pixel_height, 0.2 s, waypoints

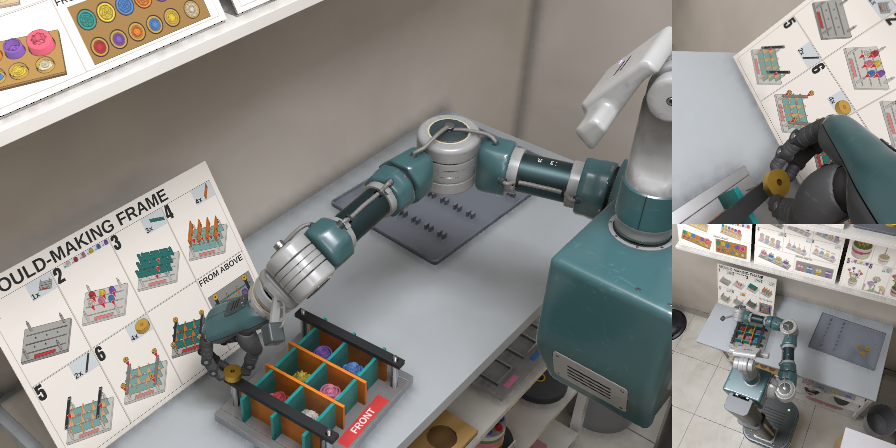R -157 941 871, 0 100 0, -99 0 13, 18, tips 11 30 124, 24 64 125, 6 63 125, -10 43 56, -22 42 51. Base. Camera 1034, 0 61 79, 100 1 0

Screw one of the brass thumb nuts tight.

R232370092500519500485t516531487i497486495m499486493r500499500l501499501 B500500500
